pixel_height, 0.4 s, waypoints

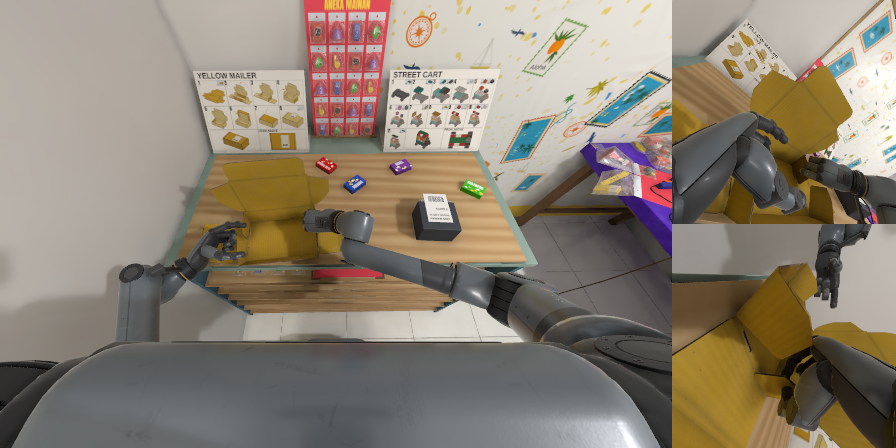R -67 626 411, -11 69 72, -99 -4 -11, 0, tips 14 37 107, 24 51 108, 6 45 63, -14 43 56. L -266 555 294, 98 10 16, 16 -2 -99, 48, tips 17 -2 123, 27 -89 125, 6 -44 75, -13 -40 67. Base. Head 0 58. Camera 676, 0 85 53, 100 0 0

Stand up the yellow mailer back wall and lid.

R316220043499500499500t507519488i499484487m500500500r500500500 L239240111500501500500t500500500i500500500m500500500r500500500 B500500500
